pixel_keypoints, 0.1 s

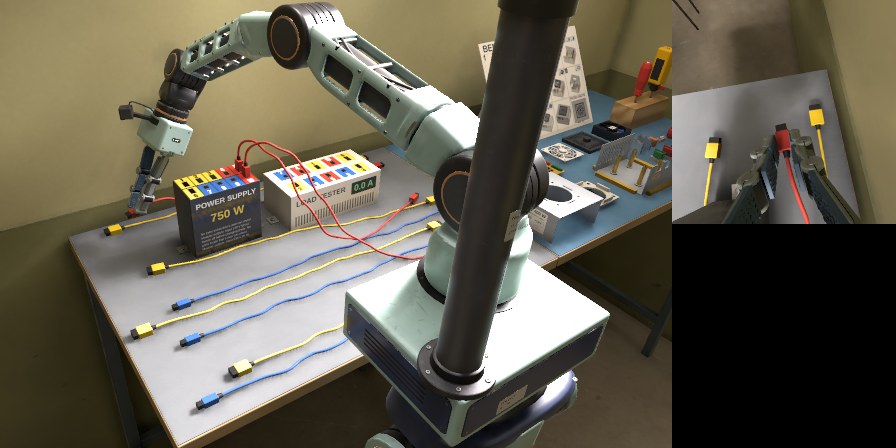R -399 -46 1177, -40 89 21, -66 -44 62, 15. Base. Camera 717, 4 -83 -55

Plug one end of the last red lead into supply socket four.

R323347470316436487311431480 B500500500
